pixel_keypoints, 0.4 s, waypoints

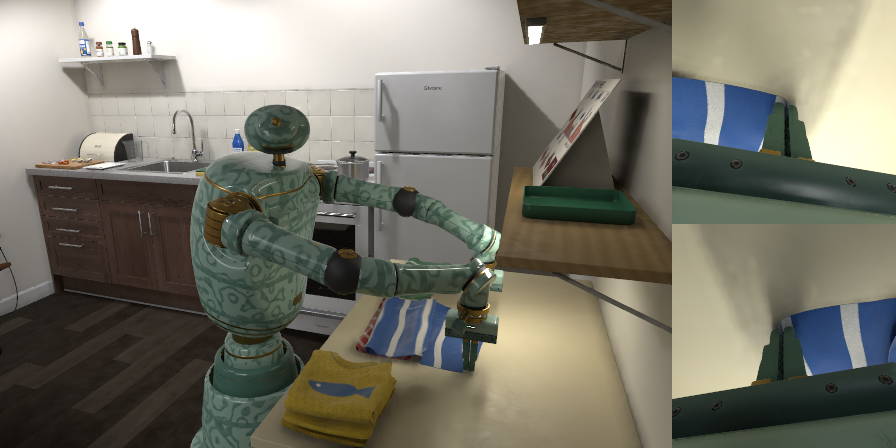R 305 321 1115, 2 96 28, -94 -8 34, 2. L 407 245 1376, 3 96 28, 93 7 -35, 2. Base. Camera 1392, -2 -96 -27

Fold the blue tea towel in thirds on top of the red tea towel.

R631629500632701501625699499 L641562500642622501637622499 B500500500
